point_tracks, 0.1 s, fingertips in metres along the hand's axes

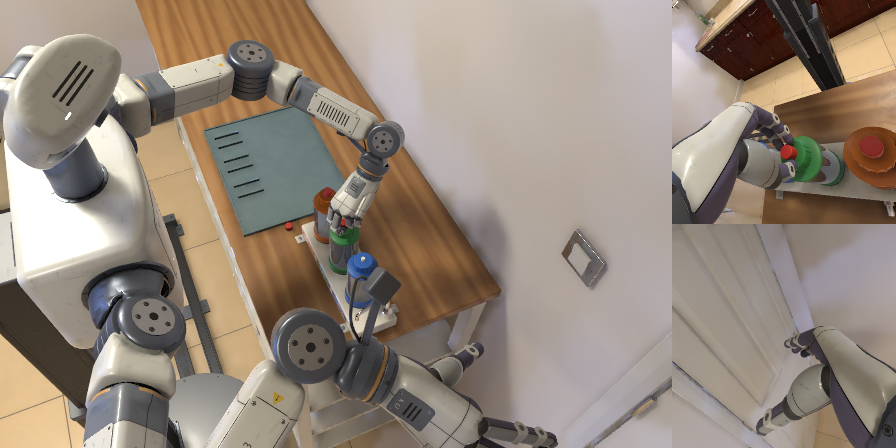R 180 180 616, 81 2 58, 43 66 -62, 96, tips 15 -12 123, 21 106 124, 4 106 125, -13 107 122, -28 104 102. L 21 -5 1319, -1 59 81, 67 -60 44, 20, tips 14 -30 124, 24 -65 125, 6 -64 125, -10 -43 56, -22 -42 51. Base. Camera 1269, 1 -59 -81
0: (423.5, 412.4, 0.546)
1: (474.1, 350.0, 0.652)
2: (541.3, 442.6, 0.580)
3 thumb: (0.015, -0.012, 0.123)
4 index: (0.021, 0.106, 0.124)
5 middle: (0.004, 0.106, 0.125)
6 ring: (-0.013, 0.107, 0.122)
7 little: (-0.028, 0.104, 0.102)
10: (345.4, 186.6, 1.222)
11: (350.1, 215.5, 1.327)
12: (338.5, 226.0, 1.310)
13 thumb: (0.014, -0.030, 0.124)
14 index: (0.024, -0.065, 0.125)
15 middle: (0.006, -0.064, 0.125)
16 ring: (-0.010, -0.043, 0.056)
17 little: (-0.022, -0.042, 0.051)
base: (0.000, 0.000, 0.000)

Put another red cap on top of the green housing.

0: (423.6, 412.3, 0.546)
1: (474.2, 349.9, 0.652)
2: (541.5, 442.5, 0.580)
10: (345.5, 186.7, 1.222)
11: (351.8, 214.0, 1.330)
12: (336.9, 227.5, 1.307)
13 thumb: (0.015, -0.023, 0.124)
14 index: (0.024, -0.070, 0.125)
15 middle: (0.006, -0.069, 0.125)
16 ring: (-0.010, -0.040, 0.060)
17 little: (-0.022, -0.041, 0.054)
